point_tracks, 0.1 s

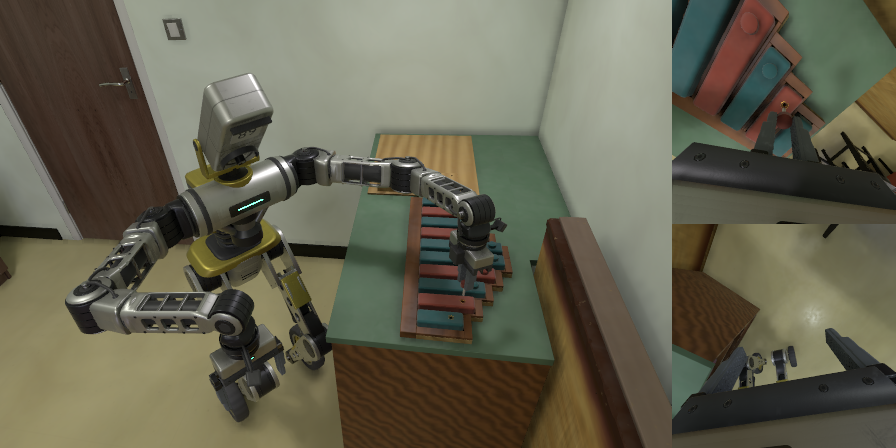R -160 314 860, 7 80 60, -79 41 -45, 110. L 312 137 1059, 6 80 60, 29 56 -78, 21. Base. Camera 1652, -7 -80 -60
0: (241.4, 344.8, 0.789)
1: (281.6, 365.4, 0.890)
2: (223.2, 403.5, 0.831)
10: (470.7, 241.7, 0.987)
11: (469.1, 285.8, 1.044)
12: (460.4, 274.6, 1.075)
base: (0.000, 0.000, 0.000)

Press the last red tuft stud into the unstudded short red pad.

0: (241.3, 344.7, 0.789)
1: (281.6, 365.3, 0.890)
2: (223.1, 403.4, 0.831)
10: (470.8, 243.6, 0.988)
11: (467.0, 284.7, 1.052)
12: (462.8, 279.2, 1.068)
